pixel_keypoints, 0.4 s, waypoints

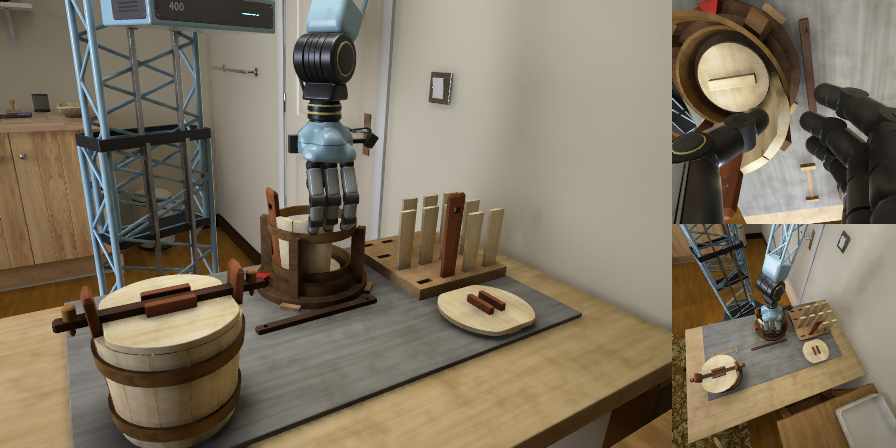R -23 -16 878, -2 95 32, 30 31 -90, 30, tips 0 -27 176, 30 37 178, 0 26 178, -30 36 178. Base. Camera 471, 3 -94 -34

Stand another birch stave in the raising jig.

R504361520499451515508460523t500500500i500500501m500500500r500501500 B500500500
